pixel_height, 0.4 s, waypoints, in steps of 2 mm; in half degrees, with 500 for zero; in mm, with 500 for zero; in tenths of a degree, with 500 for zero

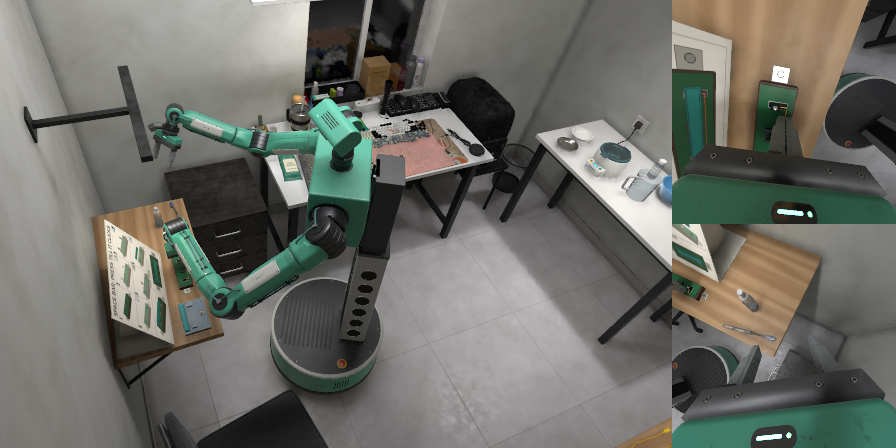R -581 1447 1555, -27 87 -42, -85 -1 53, 70. L -435 1625 1163, 1 100 1, 92 -1 40, 0. Base. Camera 2459, 8 75 66, 99 -11 0

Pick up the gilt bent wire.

R161159506 L182261417500500500500 B500500500
